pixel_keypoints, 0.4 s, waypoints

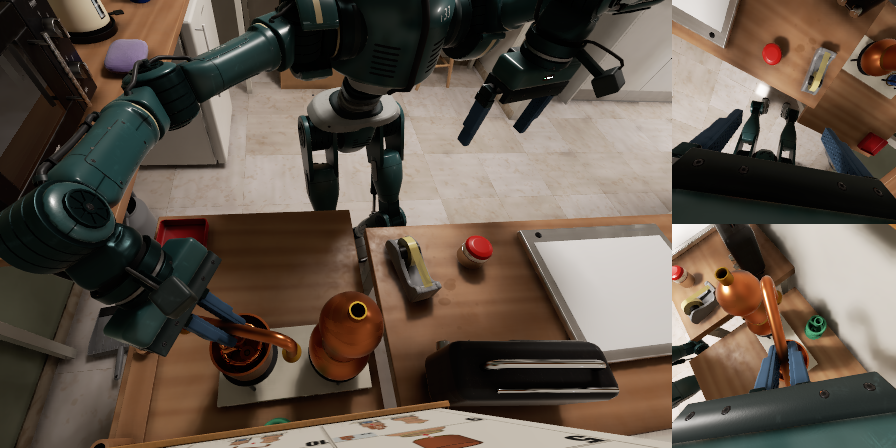R -133 132 387, 45 62 64, -29 78 -55, 13. L 263 -155 513, -10 55 83, -92 26 -29, 110. Base. Camera 732, 10 -55 -83

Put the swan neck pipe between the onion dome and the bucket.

R345582405430616455428650462 L704251500 B500500500
